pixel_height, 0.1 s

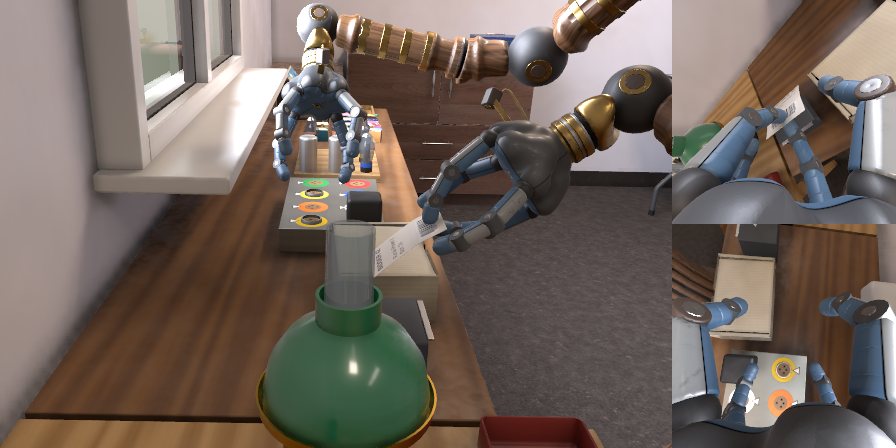R -28 307 1083, 1 76 -65, -77 42 48, 135, tips 0 -78 179, 77 0 179, 0 76 179, -77 0 179. L 139 297 776, -82 57 1, -1 -2 100, 129, tips 0 74 179, 8 0 177, 0 -75 179, -8 -1 178. Base. Camera 494, 1 37 93, 100 -2 0

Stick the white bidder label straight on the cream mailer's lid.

R316160187500500500501t500500500i500500500m500500500r500500500 L416217181502501506501i494500497m500500500r512500493 B500500500
